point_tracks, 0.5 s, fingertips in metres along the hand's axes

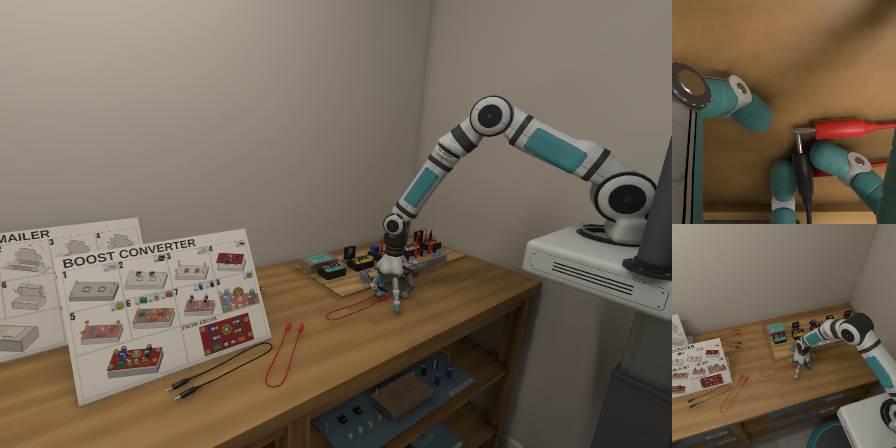R 184 239 1230, -3 96 28, -95 -11 28, 36, tips 0 -26 133, 111 -36 131, 15 21 133, -16 21 133, -111 -36 131. Base. Camera 570, 4 -96 -28
0: (392.5, 261.0, 1.196)
1: (398.1, 295.7, 1.222)
2: (381.5, 292.9, 1.237)
3 thumb: (0.000, -0.026, 0.133)
4 index: (0.111, -0.036, 0.131)
5 middle: (0.015, 0.021, 0.133)
6 ring: (-0.016, 0.021, 0.133)
7 little: (-0.111, -0.036, 0.131)
base: (0.000, 0.000, 0.000)

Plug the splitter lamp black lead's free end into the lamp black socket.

0: (392.3, 261.6, 1.197)
1: (396.8, 296.1, 1.224)
2: (382.2, 293.6, 1.237)
3 thumb: (0.000, -0.021, 0.133)
4 index: (0.113, -0.037, 0.129)
5 middle: (0.012, 0.017, 0.133)
6 ring: (-0.013, 0.017, 0.133)
7 little: (-0.113, -0.036, 0.129)
